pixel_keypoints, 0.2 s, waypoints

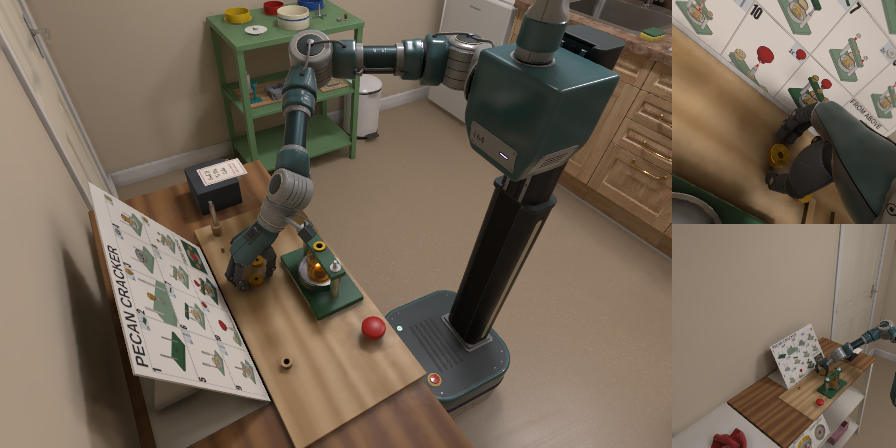R -175 118 907, -2 71 70, -84 36 -40, 45, tips 15 17 125, 24 76 125, 6 77 126, -10 40 66, -21 39 59. Base. Camera 746, 2 -71 -70

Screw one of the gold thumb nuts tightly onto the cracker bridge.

R413523500432571499407587502t500505500i500495500m500494500r500501499l499500500 B500500500
